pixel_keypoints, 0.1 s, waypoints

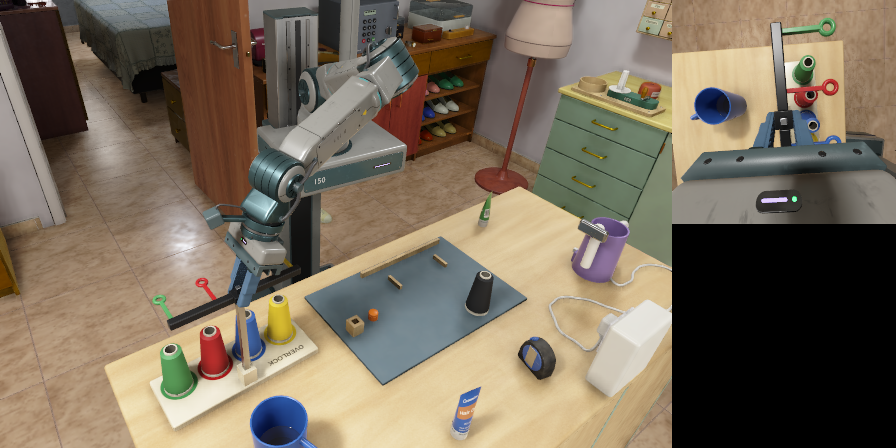R -165 120 853, -33 88 35, -59 -48 64, 24. Base. Camera 839, 3 -82 -58

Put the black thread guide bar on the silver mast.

R423514502407609510401599493 B500500501
